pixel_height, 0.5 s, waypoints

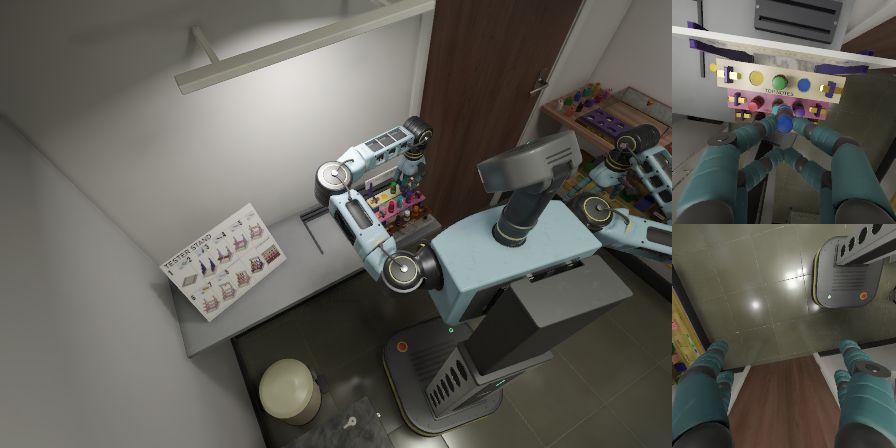R 709 846 671, 0 100 0, -96 0 -28, 112, tips 19 -66 131, 19 66 131, -19 66 131, -19 -66 131. L 173 856 772, -3 100 1, 79 2 61, 11, tips 19 14 130, 19 -13 131, -19 -6 128, -19 6 128. Base. Camera 1061, -6 81 59, 100 8 0

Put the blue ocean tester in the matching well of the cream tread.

R589196215500500500500t500500500i500500500m500500500r500500500 L408177188502486500489t500493498i500513495m500504498r500496498 B500500500
